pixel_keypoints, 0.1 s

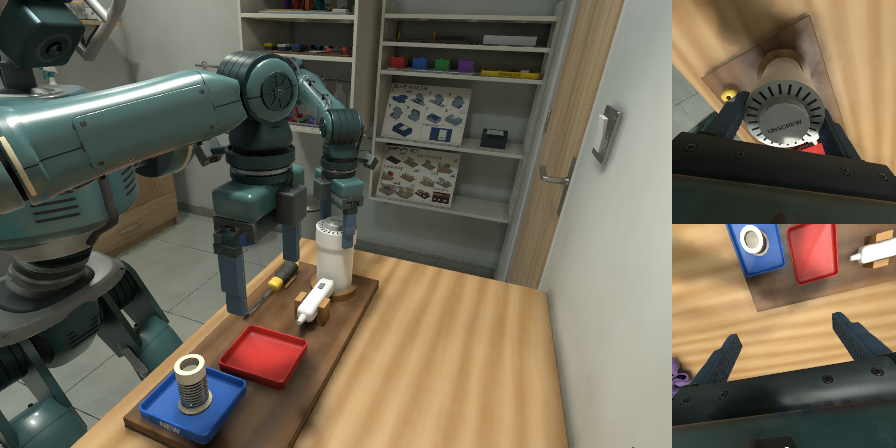R -81 59 465, -3 90 43, 38 -39 84, 110. L 0 17 791, -4 91 42, 48 38 -79, 79. Base. Camera 508, 3 -90 -43

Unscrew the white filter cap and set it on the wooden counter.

R426429500 L503425499518520526481503476 B500500500
